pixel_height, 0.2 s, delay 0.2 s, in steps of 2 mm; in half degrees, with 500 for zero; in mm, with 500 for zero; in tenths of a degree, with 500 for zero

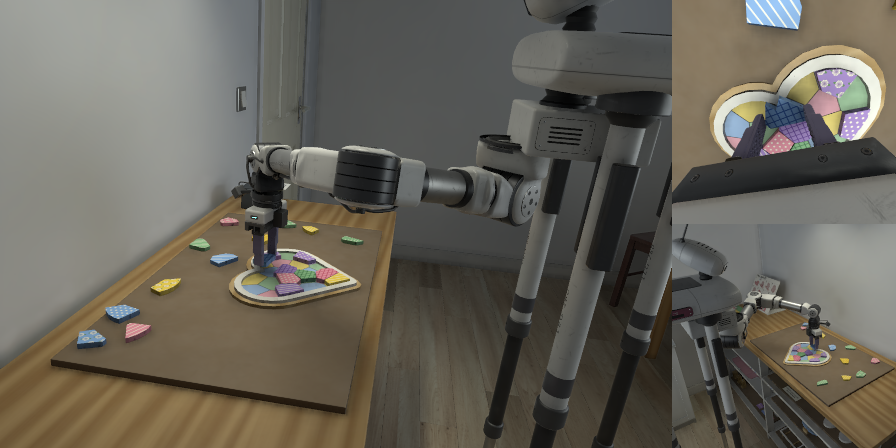R -129 449 1033, 0 100 -1, 34 1 94, 53. Base. Camera 1332, 2 33 94, 100 -7 0

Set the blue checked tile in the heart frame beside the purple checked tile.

R271257438500497500494 B500500500
